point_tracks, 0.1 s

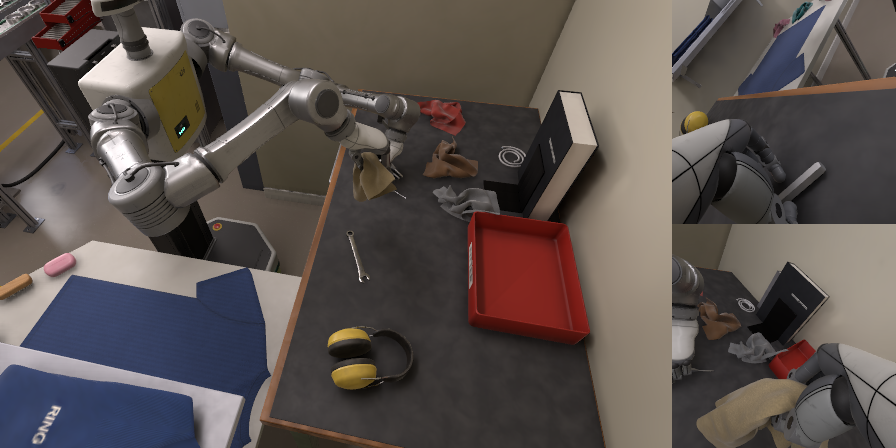R 70 -122 886, 1 62 78, 99 -13 9, 0, tips 19 50 132, 25 60 135, 6 58 134, -11 56 130. L 145 -130 1242, 14 70 70, 67 -58 45, 12, tips 16 -31 122, 18 -71 124, 7 -47 80, -11 -44 71. Base. Camera 1820, -1 -62 -78
0: (368.8, 126.8, 0.792)
1: (361.5, 170.1, 0.885)
2: (370.0, 169.1, 0.887)
3: (0.019, 0.050, 0.132)
4: (0.025, 0.060, 0.135)
5: (0.006, 0.058, 0.134)
6: (-0.011, 0.056, 0.130)
10: (377.7, 151.5, 1.158)
11: (383.2, 179.9, 1.249)
12: (377.0, 185.3, 1.234)
13: (0.016, -0.031, 0.122)
14: (0.018, -0.071, 0.124)
15: (0.007, -0.047, 0.080)
16: (-0.011, -0.044, 0.071)
base: (0.000, 0.000, 0.000)

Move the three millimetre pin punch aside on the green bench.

0: (368.8, 126.8, 0.792)
1: (361.4, 170.1, 0.885)
2: (370.0, 169.1, 0.887)
3: (0.020, 0.064, 0.126)
4: (0.023, 0.049, 0.131)
5: (0.006, 0.054, 0.133)
10: (378.0, 151.8, 1.159)
11: (383.5, 180.2, 1.250)
12: (377.3, 185.6, 1.235)
14: (0.018, -0.071, 0.123)
16: (-0.010, -0.044, 0.071)
